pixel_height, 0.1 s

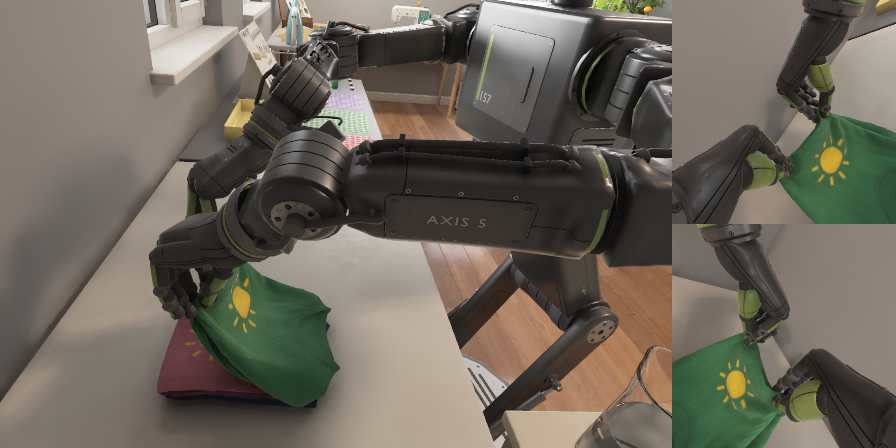R -129 320 466, -10 99 -8, -79 -13 -60, 0, tips 17 37 125, 23 52 126, 3 53 126, -13 47 122, -28 49 109. L -119 321 356, -11 99 6, 88 13 -46, 0, tips 12 -49 124, 21 -47 124, 9 -60 131, -12 -47 121, -28 -49 109. Base. Camera 495, 4 52 85, 100 -7 0

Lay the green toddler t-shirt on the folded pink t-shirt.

R213248160501500499499t502534484i496480491m501490495r500500500l500500500 L198305159500500500500t507471486i499514493m496522489r500500500l500500500 B500500500
